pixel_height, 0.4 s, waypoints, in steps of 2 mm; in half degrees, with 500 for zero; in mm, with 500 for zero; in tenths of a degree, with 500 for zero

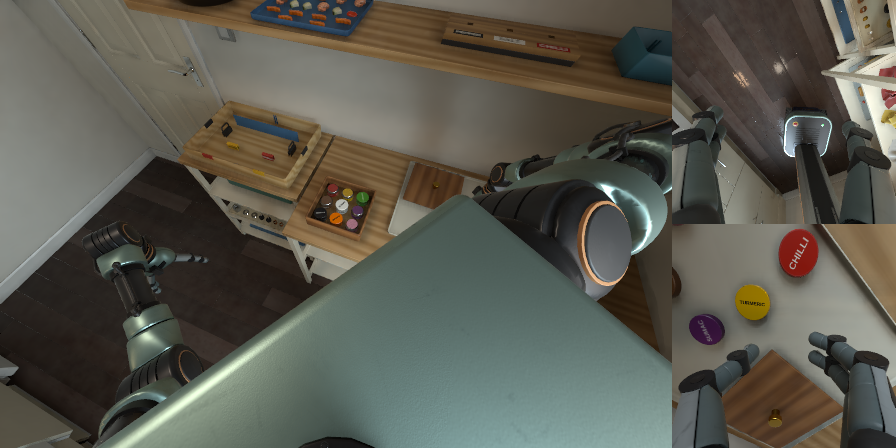R 498 735 432, -1 100 -1, -92 -1 -40, 54, tips 0 -36 145, 12 35 146, -12 35 146. L -479 678 197, 0 100 0, 82 0 58, 126, tips 0 75 145, 12 -74 147, -12 -74 147. Base. Camera 1684, 0 88 48, 100 0 0

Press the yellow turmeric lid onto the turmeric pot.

R479224459500500499499t500500500i500500500m500500500 L179272503 B500500500
